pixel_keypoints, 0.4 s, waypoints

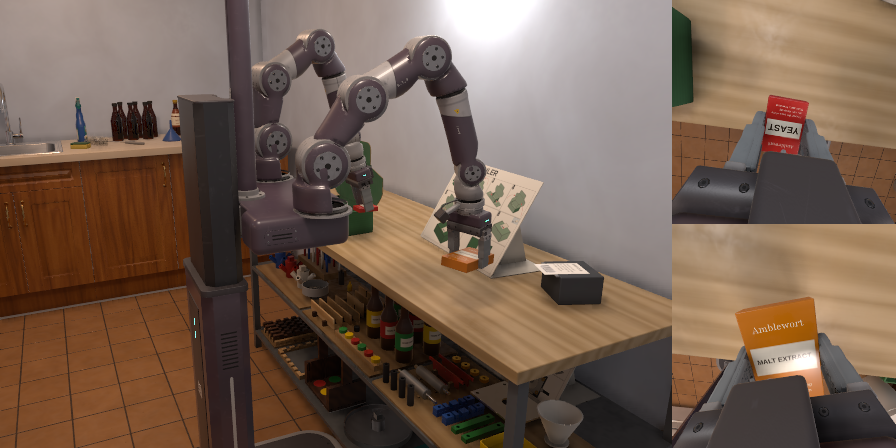R 322 82 1404, 7 93 36, 68 22 -70, 74. L 89 -58 1780, 24 90 37, 41 25 -88, 44. Base. Camera 602, -1 -96 -28

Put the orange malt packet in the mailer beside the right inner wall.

R604459495597522497618536489 L519416500531473502524467498 B500500500
